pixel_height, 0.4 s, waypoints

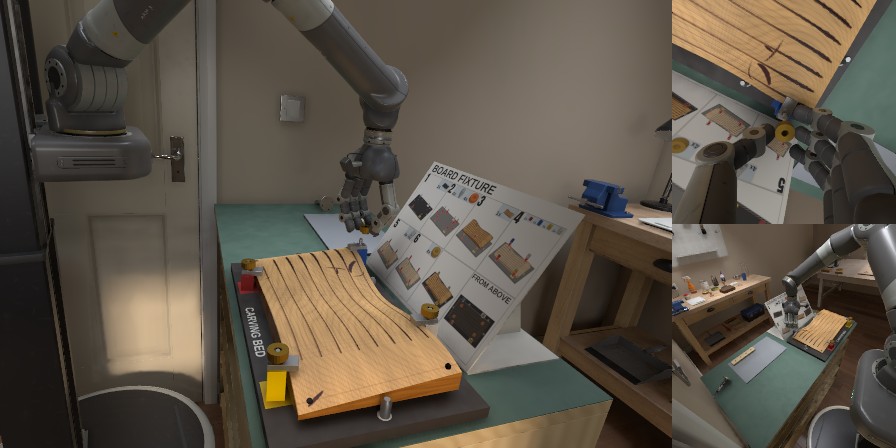R 95 274 851, 0 100 0, -69 0 72, 24, tips 0 -24 176, 30 21 178, 0 24 178, -30 19 177. Base. Camera 407, 3 32 95, 100 -9 0

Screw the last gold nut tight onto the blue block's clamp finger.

R363225128500500500485t500502498i500500499m500496499r500500500 B500500500
